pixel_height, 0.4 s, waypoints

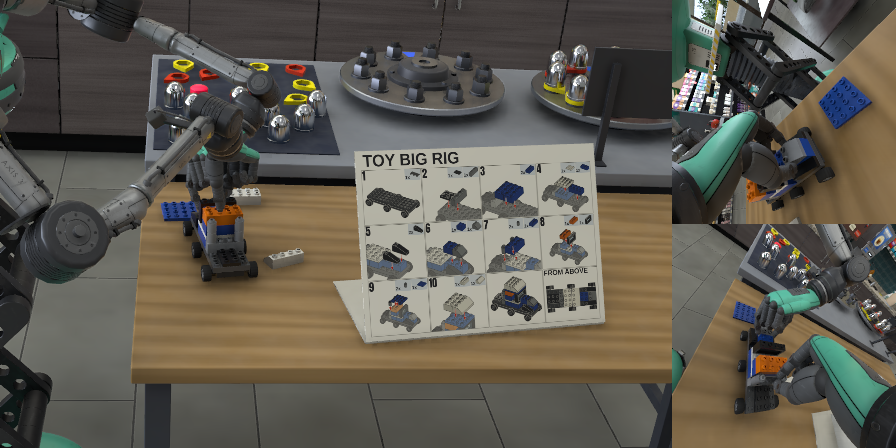R -120 835 1676, 1 100 0, 19 0 98, 0, tips 15 37 124, 16 53 126, 6 44 74, -10 40 66, -21 39 60. L -147 898 1797, 12 91 -39, 95 1 32, 15, tips 15 -26 124, 15 -67 126, 6 -45 63, -10 -42 56, -22 -42 51. Base. Camera 969, 4 46 89, 100 -8 0

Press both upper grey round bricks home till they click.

R212208116500500500501t500506498i500494498m500500499r500500500l500500499 L210200071500500500485t502487497i502513497m500500500r500501500l500500500 B500500500
